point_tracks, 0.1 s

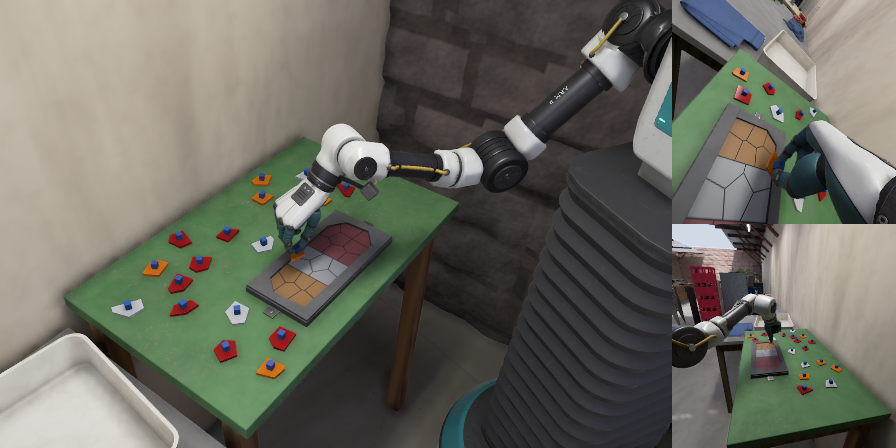R -78 43 1180, -12 72 69, -77 37 -52, 1, tips 15 36 124, 16 59 125, 7 45 65, -10 42 57, -22 41 52. Base. Camera 1726, 3 -77 -64
0: (300.4, 199.9, 1.097)
1: (300.2, 242.6, 1.185)
2: (291.6, 246.8, 1.174)
3: (0.015, 0.036, 0.124)
4: (0.016, 0.059, 0.125)
5: (0.007, 0.045, 0.065)
6: (-0.010, 0.042, 0.057)
7: (-0.022, 0.041, 0.052)
base: (0.000, 0.000, 0.000)

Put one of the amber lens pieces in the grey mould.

0: (287.8, 208.5, 1.078)
1: (286.8, 251.5, 1.165)
2: (279.3, 256.3, 1.153)
3: (0.015, 0.041, 0.122)
4: (0.017, 0.054, 0.123)
5: (0.007, 0.045, 0.064)
7: (-0.021, 0.041, 0.052)
